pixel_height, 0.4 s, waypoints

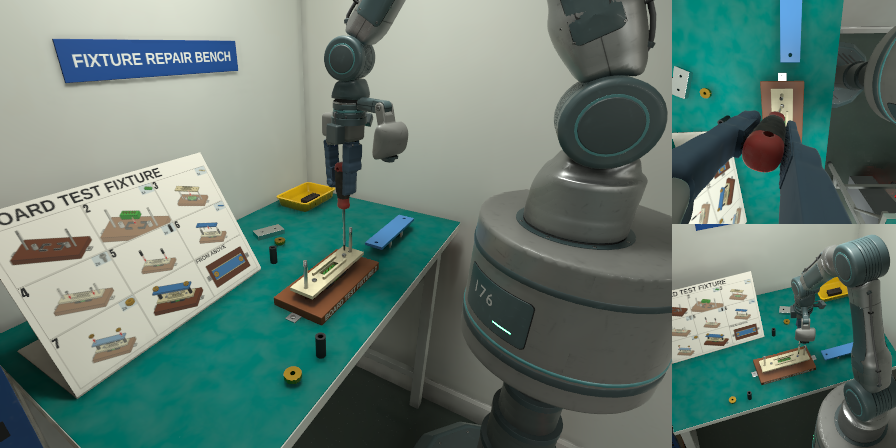R 24 269 741, -1 100 0, 64 1 -76, 30. Base. Camera 483, 0 43 90, 100 0 0

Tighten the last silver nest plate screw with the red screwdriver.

R347186215501398500491 B500500500
